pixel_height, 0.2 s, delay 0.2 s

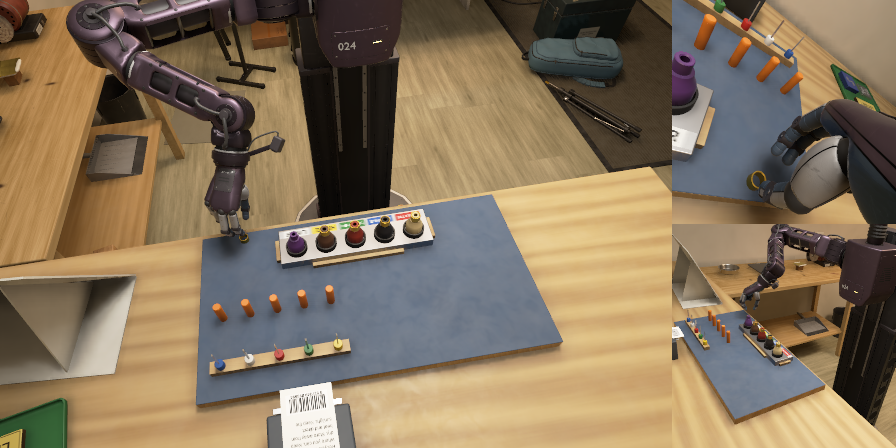R -217 643 479, 0 100 -3, -26 -2 -97, 24, tips 13 21 104, 20 58 106, 5 57 105, -8 34 55, -18 33 50. Base. Camera 719, -5 81 59, 100 6 0

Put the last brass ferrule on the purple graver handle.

R239225067500502500501t500500500i500500500m500500500r500500500l500500500 B500500500
